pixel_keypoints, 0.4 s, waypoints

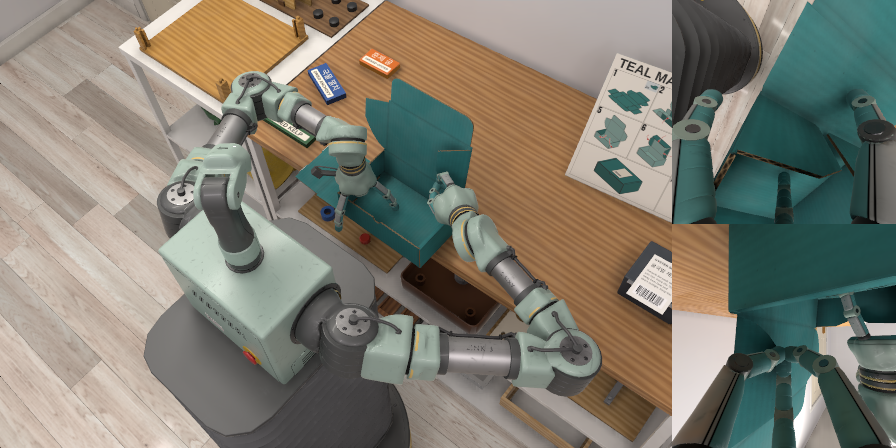R 231 -86 1503, -15 -48 86, -94 -21 -28, 0, tips 0 -5 146, 4 4 147, -6 3 146. L 60 -50 1642, 15 52 84, -31 -78 54, 142, tips 0 83 146, 71 -41 147, -71 -41 147. Base. Camera 1346, -12 -55 -83

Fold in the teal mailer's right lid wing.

R621467506615431506602425505t500512493i483490488m515492490 L519427506513437504534509506t500491503i500500500m505502502 B500500500
